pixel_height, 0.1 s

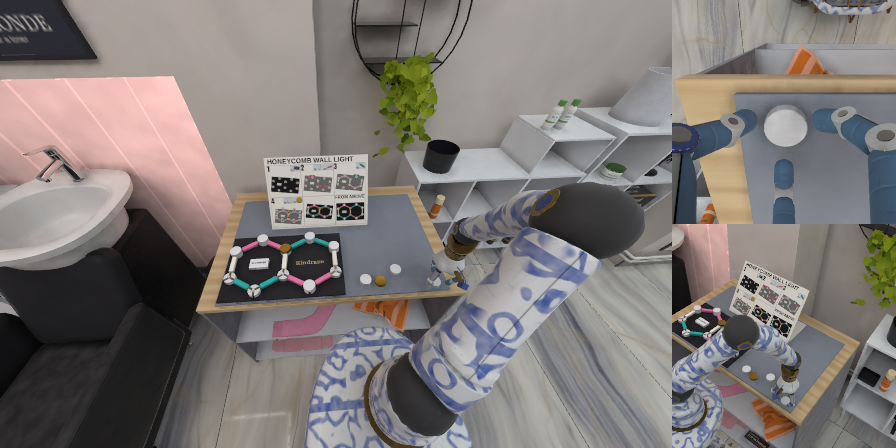R 358 705 394, 1 100 0, -90 1 44, 51, tips 0 -33 146, 29 17 146, -29 17 147. Base. Head -4 47. Camera 749, 0 73 68, 100 0 0

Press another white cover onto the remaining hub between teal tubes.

R435278035500500501501t500500500i500501500m500500500 B500500500 E499500
